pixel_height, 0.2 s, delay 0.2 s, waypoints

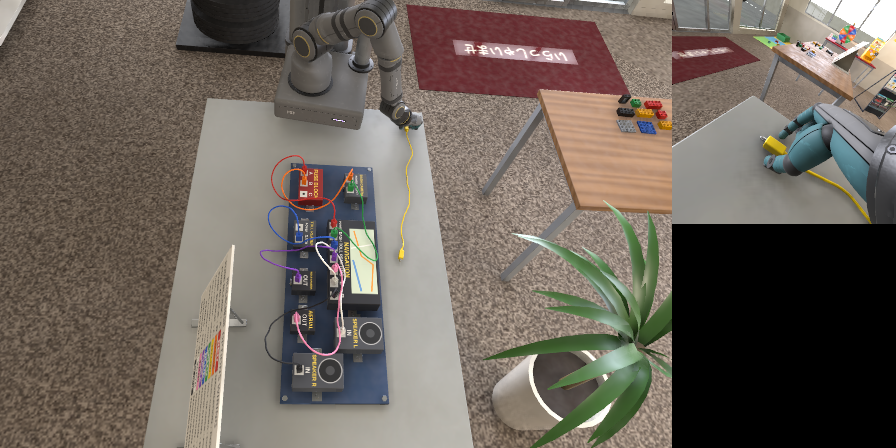R 383 1172 1129, -3 94 34, 100 0 10, 20, tips 13 17 105, 13 61 106, 6 37 57. Base. Camera 1184, 9 85 52, 99 -11 0

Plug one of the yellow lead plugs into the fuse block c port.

R409123036500500500501t500500500i500501500m499500505 B500499499
